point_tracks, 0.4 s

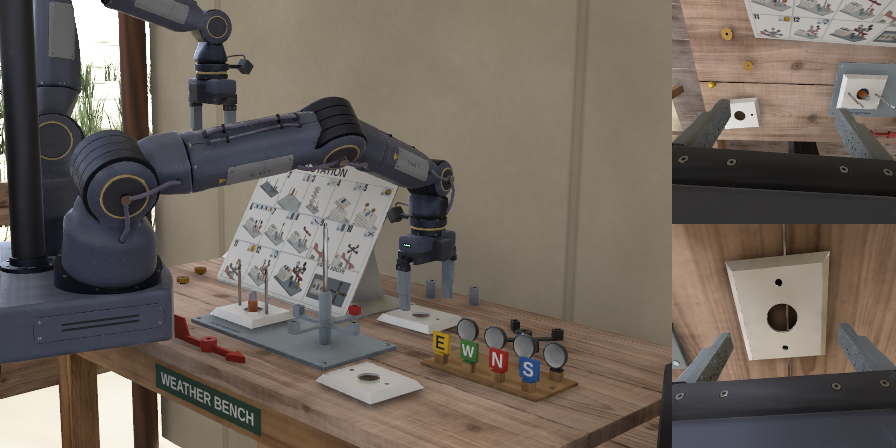R 167 136 1833, -1 98 19, 71 -13 70, 110. L -249 -172 2015, 0 98 19, 63 15 -76, 110. Base. Camera 533, 0 -98 -19
0: (426.7, 232.7, 1.810)
1: (402.0, 303.0, 1.787)
2: (447.4, 290.3, 1.878)
10: (211.0, 78.4, 1.992)
11: (230.0, 140.9, 1.966)
12: (195.3, 135.4, 2.064)
base: (0.000, 0.000, 0.000)

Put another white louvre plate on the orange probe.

0: (425.8, 253.8, 1.817)
1: (401.1, 324.1, 1.794)
2: (446.4, 310.5, 1.884)
10: (211.1, 78.4, 1.992)
11: (230.0, 140.9, 1.966)
12: (195.4, 135.4, 2.064)
